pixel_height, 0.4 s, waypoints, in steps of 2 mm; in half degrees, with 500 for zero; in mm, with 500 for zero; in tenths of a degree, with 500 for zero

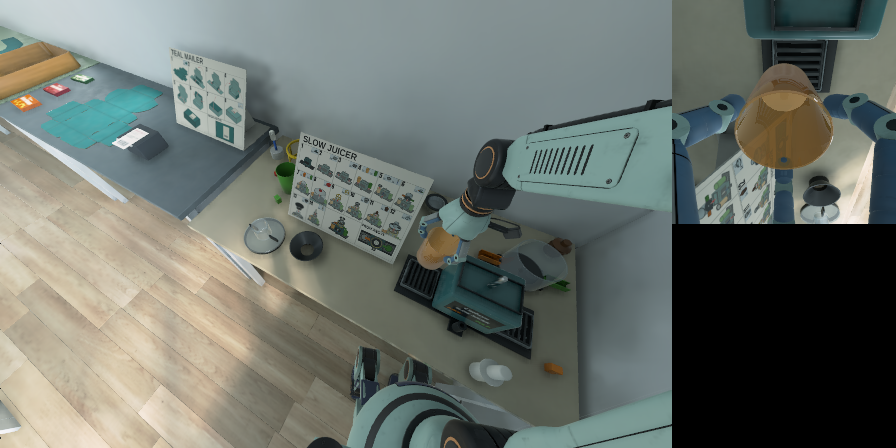R 266 493 260, 0 100 1, -85 1 -53, 73, tips 0 -44 146, 38 23 146, -39 22 146. Base. Camera 1462, 0 85 53, 100 0 0

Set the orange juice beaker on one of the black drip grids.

R430257456500496500485t500510498i487492498m513492498 B500500500
